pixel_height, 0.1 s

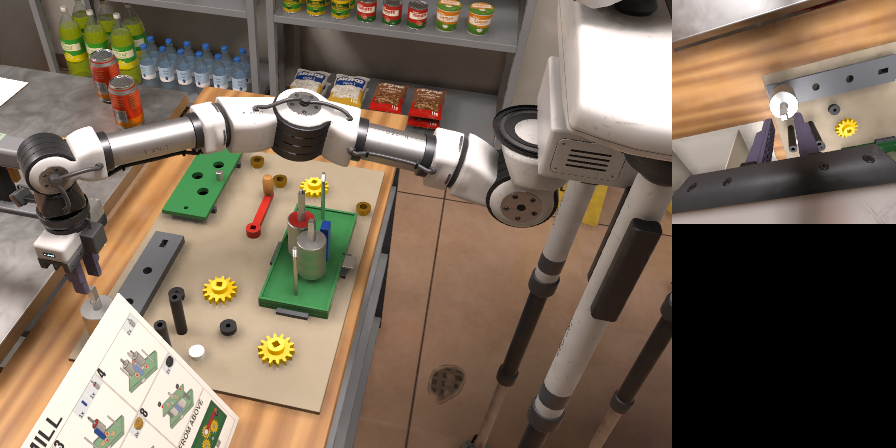R -366 759 681, 0 100 0, 23 0 97, 28. Base. Camera 938, 2 68 73, 100 -3 0

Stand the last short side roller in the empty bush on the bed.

R089286156 B500500500
